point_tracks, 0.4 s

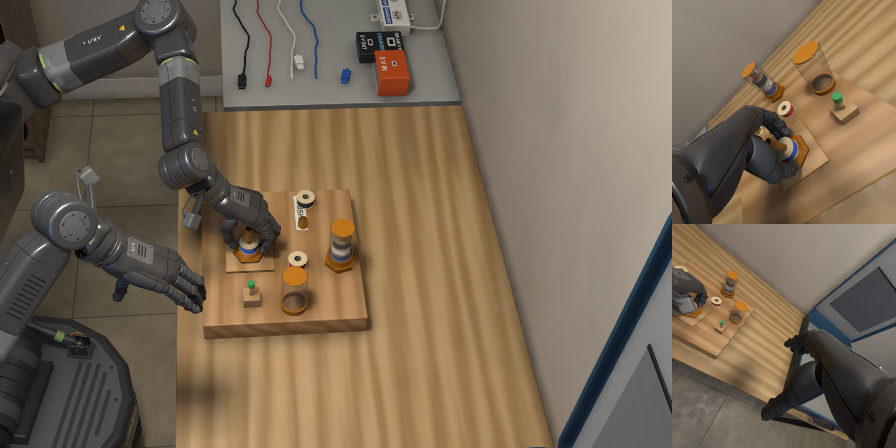R -267 105 1417, -5 64 76, 100 -2 9, 96, tips 15 -12 123, 21 106 124, 4 106 125, -13 107 122, -28 104 102. L -164 37 1778, -3 63 78, -100 -3 -2, 42, tips 15 -18 124, 24 -75 125, 6 -76 125, -10 -40 58, -22 -41 52. Camera 1467, 5 -65 -76
0: (149.2, 242.6, 1.325)
1: (117.9, 294.0, 1.412)
2: (196.0, 291.6, 1.422)
3: (0.015, -0.012, 0.123)
4: (0.021, 0.106, 0.124)
5: (0.004, 0.106, 0.125)
6: (-0.013, 0.107, 0.122)
7: (-0.028, 0.104, 0.102)
10: (245.4, 201.5, 1.684)
11: (231.3, 242.1, 1.777)
12: (264.5, 243.1, 1.778)
13: (0.015, -0.018, 0.124)
14: (0.024, -0.075, 0.125)
15: (0.006, -0.076, 0.125)
16: (-0.010, -0.040, 0.058)
17: (-0.022, -0.041, 0.052)

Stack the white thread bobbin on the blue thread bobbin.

0: (149.1, 242.5, 1.325)
1: (117.8, 293.8, 1.411)
2: (196.0, 291.4, 1.422)
10: (246.0, 189.6, 1.661)
11: (230.1, 231.4, 1.753)
12: (265.8, 232.6, 1.755)
13: (0.015, -0.016, 0.124)
14: (0.024, -0.077, 0.125)
15: (0.006, -0.077, 0.125)
16: (-0.010, -0.040, 0.063)
17: (-0.021, -0.039, 0.059)
